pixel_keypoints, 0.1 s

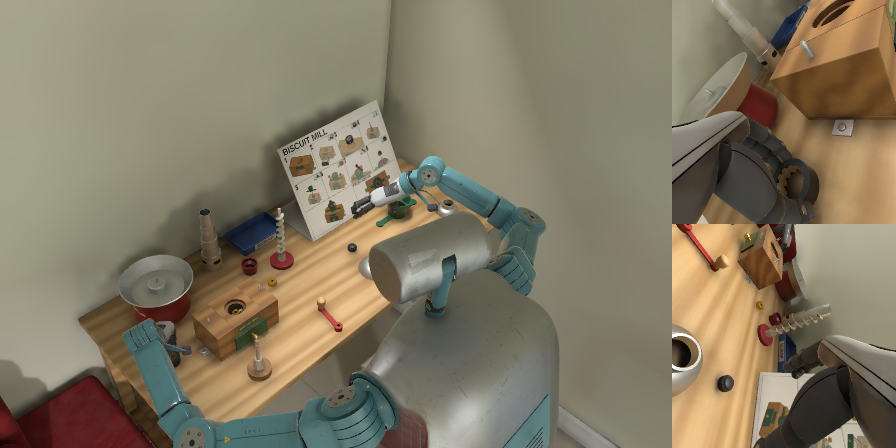R 111 -33 1797, -24 44 87, -95 9 -30, 96, tips 15 -11 123, 21 105 124, 4 105 126. L -411 324 1549, -1 76 65, 11 65 -75, 47, tips 15 -14 125, 21 -77 126, 4 -77 126. Base. Camera 1290, 2 -76 -66

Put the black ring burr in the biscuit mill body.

R550452500t500500500i500500500m500500500 L326646499333706504335681496t500490499i500506499m500502499 B500500500
